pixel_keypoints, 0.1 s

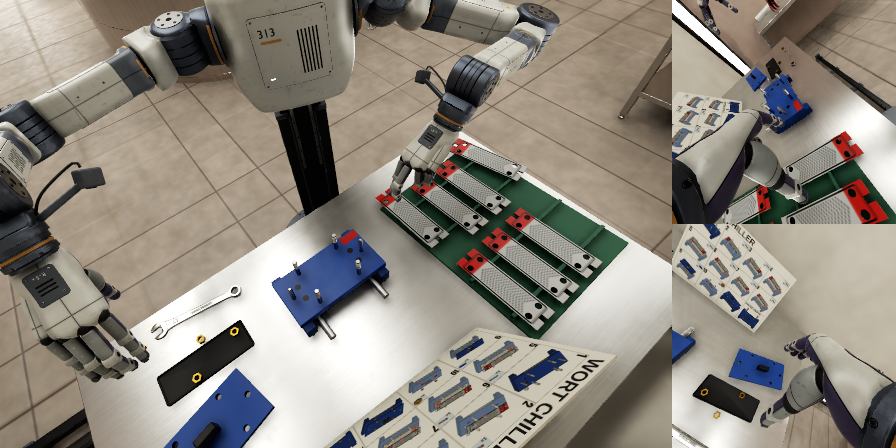R -296 140 495, 11 57 81, 59 62 -51, 96, tips 15 -12 123, 21 106 124, 4 106 125, -13 107 122, -28 104 102. L 173 -97 772, 10 57 81, 79 -54 28, 96, tips 15 12 123, 23 -106 124, 6 -106 125, -10 -40 66, -22 -39 60. Base. Camera 745, -10 -57 -82

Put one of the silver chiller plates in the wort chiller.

R226593499 L582373507t500495501i500506500m500504500r500500500l500499501 B500500500
